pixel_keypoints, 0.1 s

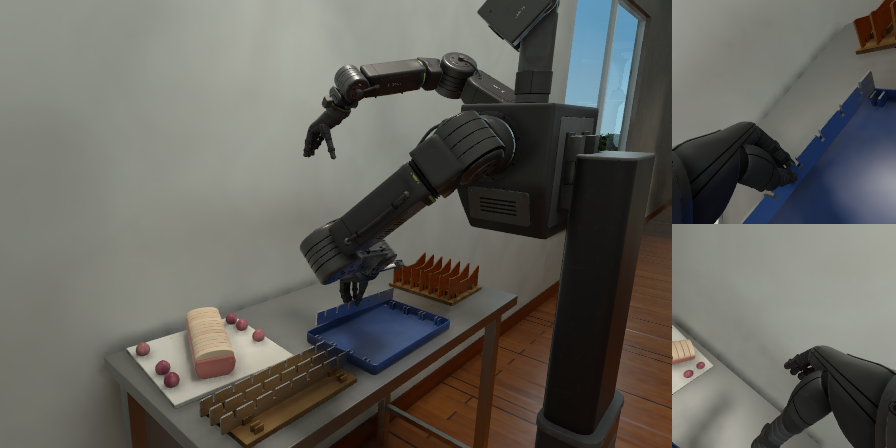R -43 -184 1183, -1 97 22, -73 -16 67, 81, tips 13 -10 103, 18 89 104, 3 90 105, -11 90 102, -24 88 86. L 55 215 1250, -6 96 28, 55 26 -80, 0, tips 12 -33 106, 18 -46 106, 3 -45 104, -10 -40 102, -24 -40 92. Base. Camera 572, 2 -97 -23

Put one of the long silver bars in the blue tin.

R483325500496397500470393500 L521554500521616500517612500t500487495i499508497m500500499r501503498l500500500 B500500500
